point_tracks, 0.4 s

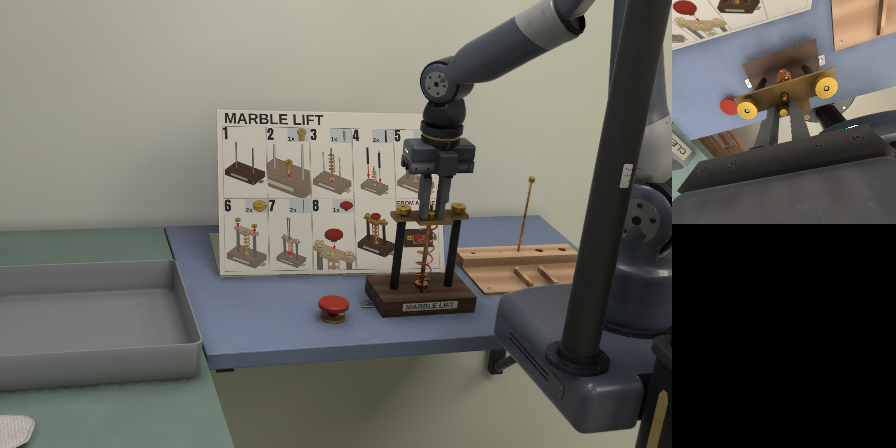R 160 -22 1717, -8 92 38, 96 -4 28, 18. Base. Camera 805, 9 -92 -38
0: (439.1, 141.1, 1.672)
1: (420.2, 209.9, 1.711)
2: (441.4, 209.2, 1.722)
base: (0.000, 0.000, 0.000)

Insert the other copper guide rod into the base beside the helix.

0: (455.0, 121.5, 1.686)
1: (434.0, 190.9, 1.721)
2: (457.3, 188.9, 1.740)
